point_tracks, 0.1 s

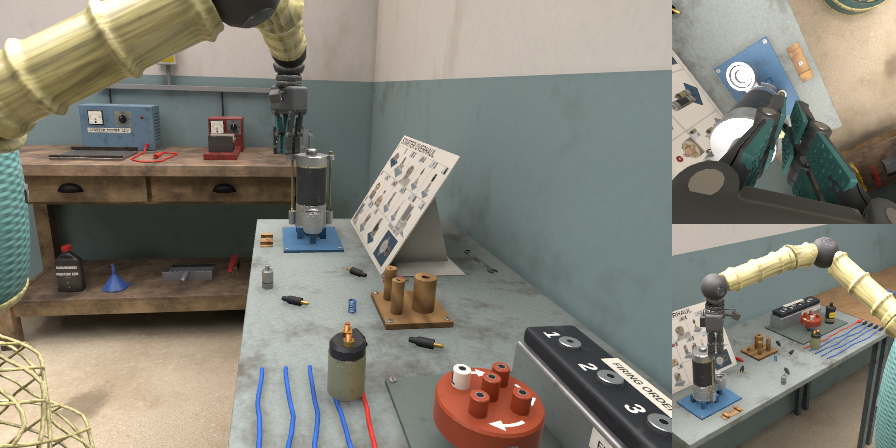R -119 -195 1156, -3 96 28, -79 -20 58, 9. Base. Camera 392, 3 -96 -29
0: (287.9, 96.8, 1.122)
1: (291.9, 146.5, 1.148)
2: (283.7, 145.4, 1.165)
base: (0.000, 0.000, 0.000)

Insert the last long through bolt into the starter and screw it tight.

0: (286.8, 96.8, 1.127)
1: (288.1, 146.3, 1.152)
2: (285.2, 145.3, 1.169)
